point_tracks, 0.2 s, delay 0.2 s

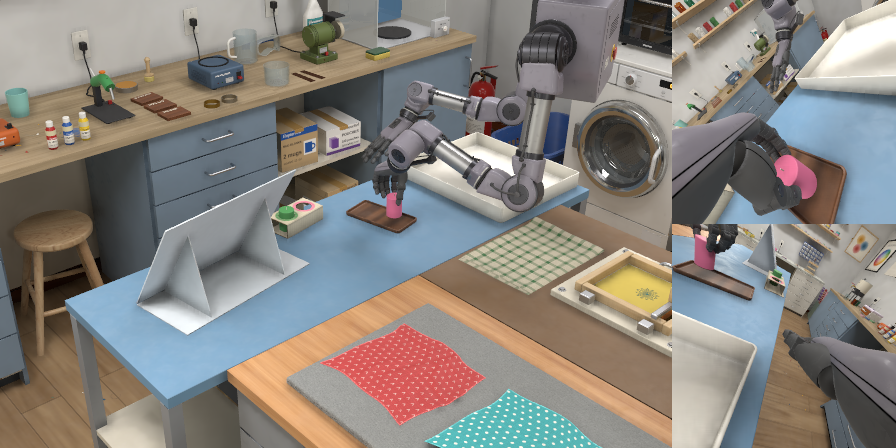R 194 -204 2819, 4 92 38, -89 21 -41, 28, tips 55 104 74, 30 141 100, 5 153 101, -20 145 98, -44 122 86. L 167 -78 2460, 0 87 49, 29 46 -84, 37, tips 15 -20 124, 23 -72 126, 5 -73 126, -12 -65 122, -32 -66 109. Base. Camera 1212, 0 -87 -49
0: (394.2, 124.2, 2.774)
1: (401.3, 158.7, 2.829)
2: (388.5, 161.4, 2.809)
3: (0.055, 0.104, 0.074)
4: (0.030, 0.141, 0.100)
5: (0.005, 0.153, 0.101)
6: (-0.020, 0.145, 0.098)
7: (-0.044, 0.122, 0.086)
10: (395.4, 156.7, 2.402)
11: (397.6, 199.9, 2.437)
12: (390.6, 191.0, 2.484)
13: (0.015, -0.020, 0.124)
14: (0.023, -0.072, 0.126)
15: (0.005, -0.073, 0.126)
16: (-0.012, -0.065, 0.122)
17: (-0.032, -0.066, 0.109)
base: (0.000, 0.000, 0.000)

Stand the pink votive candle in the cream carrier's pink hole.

0: (394.1, 124.2, 2.774)
1: (401.1, 158.7, 2.829)
2: (388.3, 161.3, 2.809)
3: (0.056, 0.104, 0.075)
4: (0.030, 0.143, 0.096)
5: (0.005, 0.154, 0.101)
6: (-0.020, 0.144, 0.097)
7: (-0.044, 0.122, 0.085)
10: (372.4, 139.1, 2.380)
11: (374.5, 181.6, 2.422)
12: (369.1, 175.2, 2.457)
13: (0.016, -0.035, 0.122)
14: (0.022, -0.062, 0.124)
15: (0.005, -0.067, 0.124)
16: (-0.013, -0.065, 0.122)
